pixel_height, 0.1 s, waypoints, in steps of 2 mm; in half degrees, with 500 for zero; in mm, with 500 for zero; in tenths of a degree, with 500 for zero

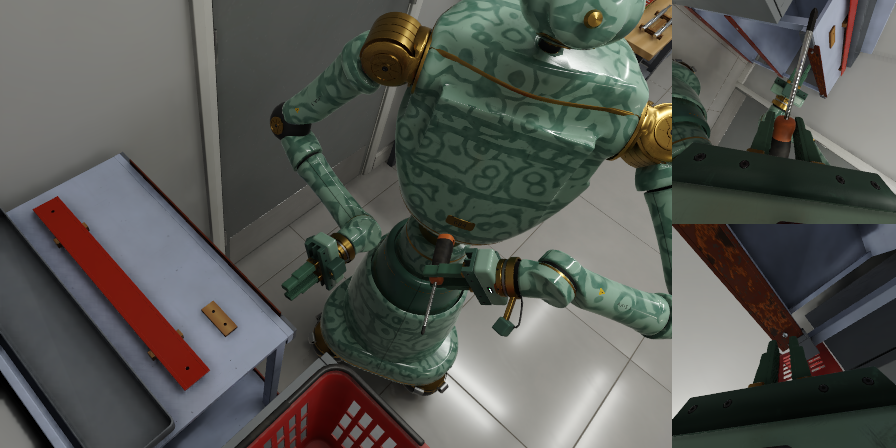R 44 928 486, -70 2 -72, 29 92 -26, 16. L 295 802 466, -75 60 29, -59 -80 12, 26. Base. Camera 1838, 12 81 57, 99 -14 0

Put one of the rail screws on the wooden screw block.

R285296455502501504500 L434275517500500500474 B500500500
